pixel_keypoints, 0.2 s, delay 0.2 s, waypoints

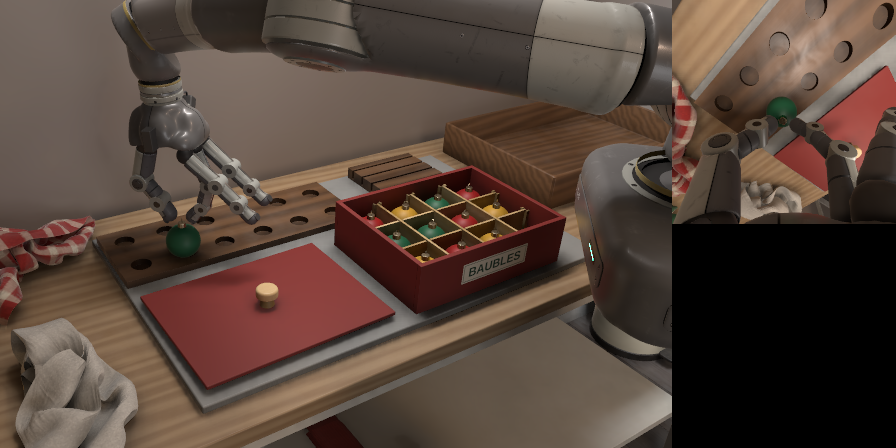R -237 -23 1095, 4 88 47, 97 7 -21, 15, tips 0 -21 176, 30 125 157, 0 18 178, -30 125 157. Base. Camera 628, 3 -87 -49

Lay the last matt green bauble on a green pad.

R333376504333483505357486504t500500500i500498501m500500500r500499501 B500500501
